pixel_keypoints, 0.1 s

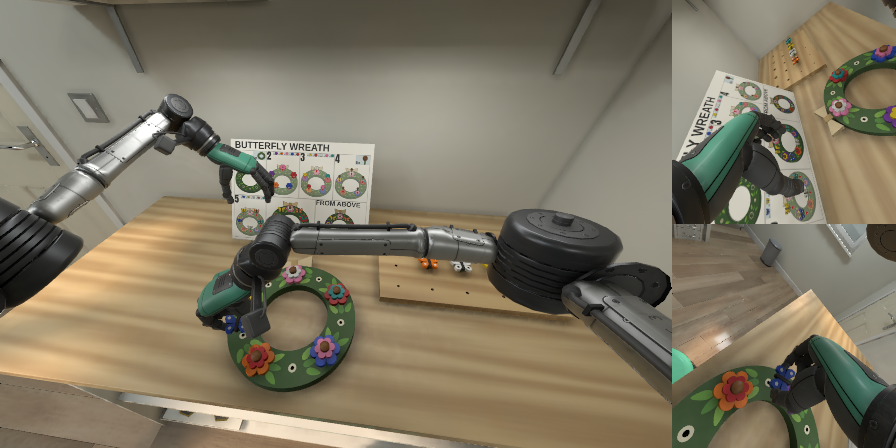R -187 187 418, 0 74 67, -99 9 -10, 19, tips 15 23 124, 15 69 125, 6 45 63, -10 42 56, -22 42 51. L -221 -66 570, 1 77 63, -100 6 -7, 78, tips 15 0 124, 21 -93 125, 4 -93 125, -12 -93 122, -27 -91 108. Base. Head 3 32. Camera 483, -1 -78 -63

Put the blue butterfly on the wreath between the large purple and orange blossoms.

R378598507407649503394651507t501516496i503485496m500500500r500500500l500500500 L399391500392462499434458500t500500500i500500500m500500500r500500500l499497498 B500500500
